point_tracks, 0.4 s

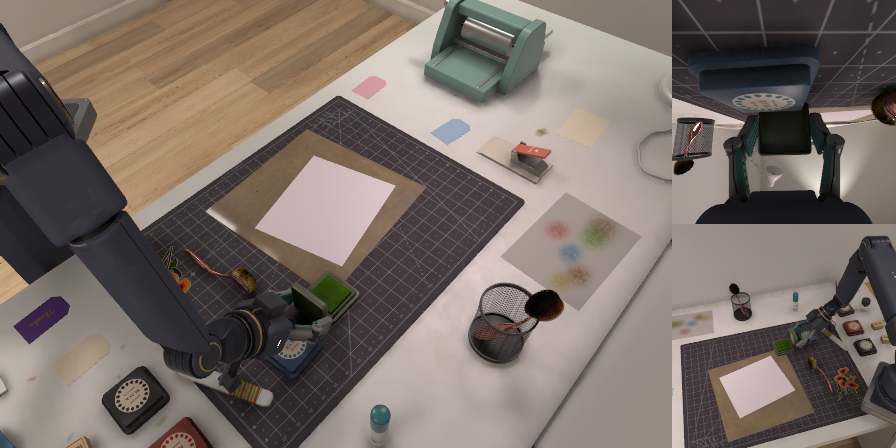R -47 134 776, 52 -6 86, -76 -49 42, 63. Camera 728, -3 -62 -78
0: (253.5, 328.7, 0.673)
1: (324.9, 325.9, 0.758)
2: (285.1, 295.2, 0.794)

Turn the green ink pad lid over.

0: (256.8, 327.7, 0.680)
1: (324.8, 323.6, 0.767)
2: (289.7, 296.6, 0.799)
